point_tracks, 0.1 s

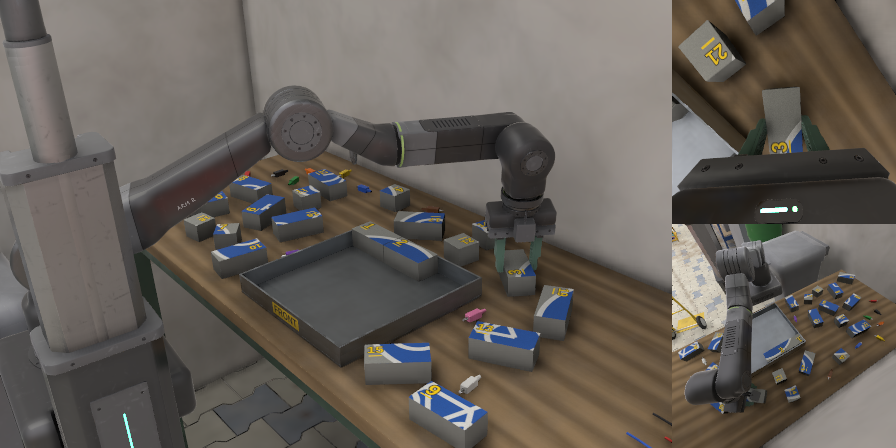R 321 69 1335, 7 82 56, 100 -6 -3, 48. Camera 1555, -7 -90 -43
0: (520.1, 205.5, 1.268)
1: (496.2, 263.0, 1.336)
2: (534.6, 260.7, 1.334)

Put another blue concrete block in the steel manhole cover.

0: (520.7, 198.8, 1.262)
1: (499.7, 256.7, 1.330)
2: (532.7, 254.6, 1.328)
